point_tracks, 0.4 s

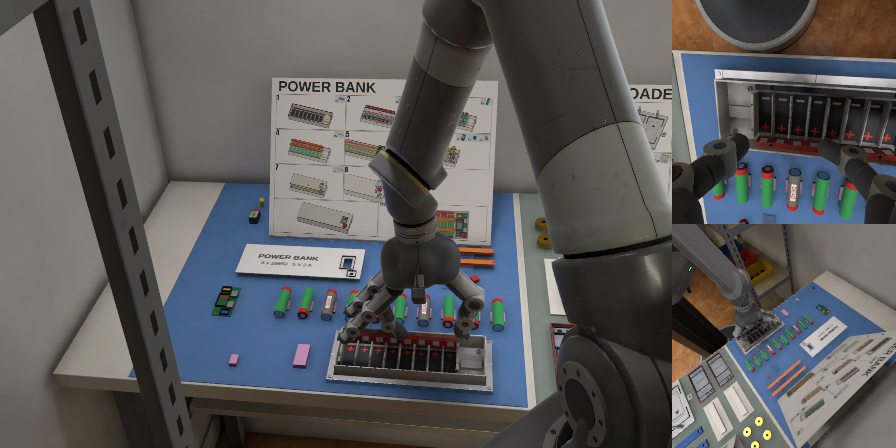R 142 156 1163, 17 82 54, -97 5 22, 70, tips 0 -48 175, 30 125 157, 0 46 177, -30 125 157. Base. Camera 860, -5 -82 -57
0: (420.0, 263.4, 1.098)
1: (458.8, 325.4, 1.153)
2: (399.1, 326.9, 1.173)
3: (0.000, -0.048, 0.175)
4: (0.030, 0.125, 0.157)
5: (0.000, 0.046, 0.177)
6: (-0.030, 0.125, 0.157)
base: (0.000, 0.000, 0.000)

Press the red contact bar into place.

0: (420.3, 267.5, 1.116)
1: (458.6, 328.2, 1.172)
2: (399.6, 329.5, 1.192)
4: (0.030, 0.126, 0.156)
5: (0.000, 0.045, 0.177)
6: (-0.030, 0.124, 0.157)
